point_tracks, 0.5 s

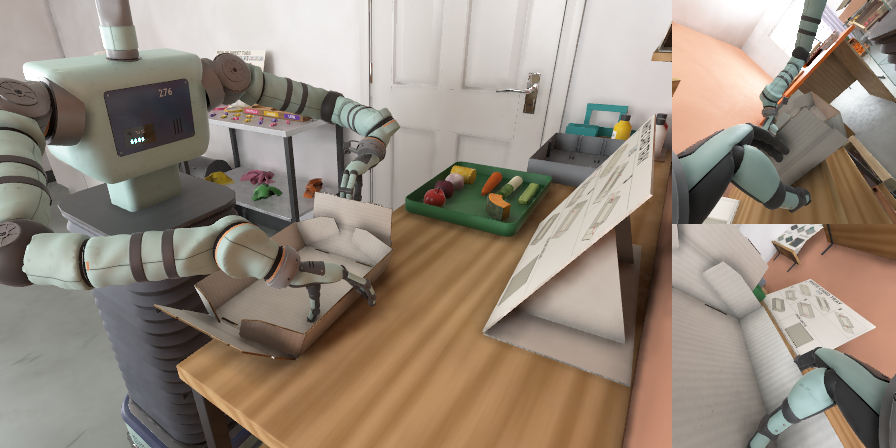R 8 137 685, 34 82 46, 93 -35 -6, 81, tips 12 -13 100, 17 90 104, 4 90 105. L 33 -43 899, -11 99 12, 39 -7 92, 48, tips 13 -9 105, 18 -70 105, 3 -69 105. Base. Camera 1315, -4 -89 -45
0: (313.4, 248.4, 0.629)
1: (311.4, 316.9, 0.688)
2: (368.8, 296.1, 0.682)
3: (0.012, -0.013, 0.100)
4: (0.017, 0.090, 0.104)
5: (0.004, 0.090, 0.105)
10: (356.8, 146.5, 0.884)
11: (355.9, 202.5, 0.930)
12: (344.8, 203.3, 0.868)
13: (0.013, -0.009, 0.105)
14: (0.018, -0.070, 0.105)
15: (0.003, -0.069, 0.105)
base: (0.000, 0.000, 0.000)

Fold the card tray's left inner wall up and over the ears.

0: (310.3, 251.7, 0.635)
1: (311.8, 319.5, 0.691)
2: (359.6, 290.8, 0.707)
3: (0.013, -0.012, 0.101)
4: (0.017, 0.071, 0.107)
5: (0.004, 0.073, 0.105)
10: (347.4, 150.2, 0.815)
11: (347.2, 210.2, 0.862)
12: (333.4, 212.1, 0.799)
15: (0.004, -0.072, 0.105)
